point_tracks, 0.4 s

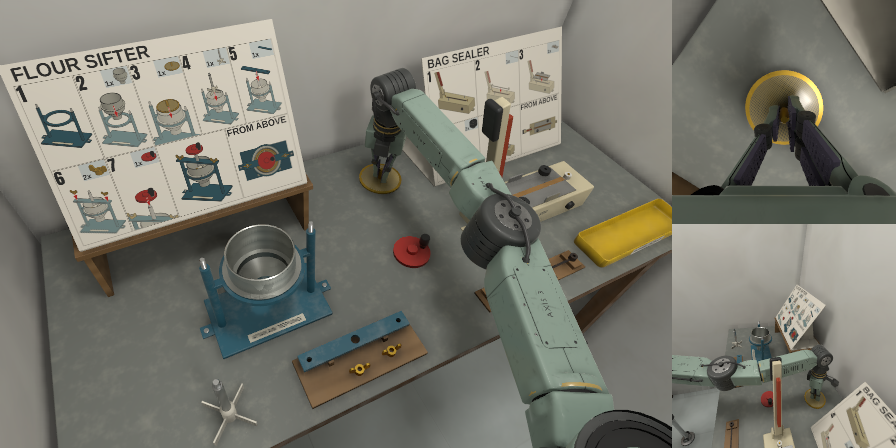R 110 -129 1078, -1 55 83, 95 26 -16, 10. Base. Camera 756, 4 -65 -76
0: (385.4, 134.5, 0.978)
1: (374.4, 168.6, 1.080)
2: (386.2, 171.5, 1.076)
base: (0.000, 0.000, 0.000)

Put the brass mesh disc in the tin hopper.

0: (386.2, 129.8, 0.968)
1: (377.0, 165.1, 1.070)
2: (385.0, 167.1, 1.066)
